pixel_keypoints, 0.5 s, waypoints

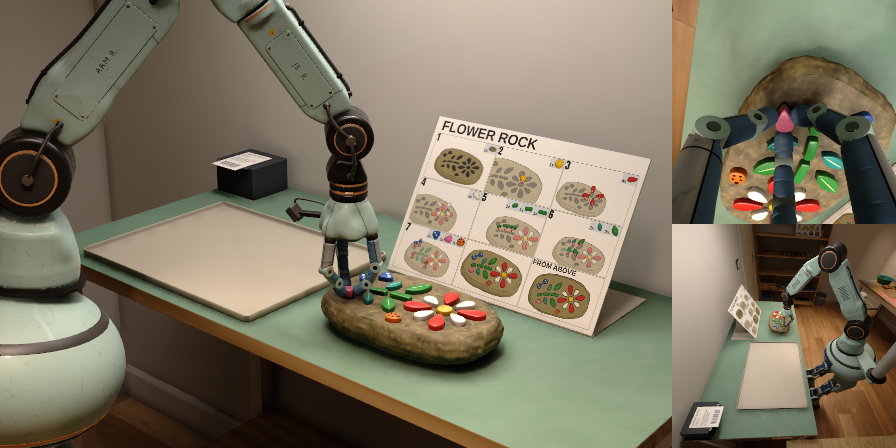R 20 98 1662, 0 94 35, 74 -23 63, 15, tips 0 -15 146, 14 8 147, -14 8 147. Base. Camera 753, 0 -94 -35

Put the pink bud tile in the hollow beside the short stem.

R511489501506596504516592498t500502499i498499499m501500500 B500500500
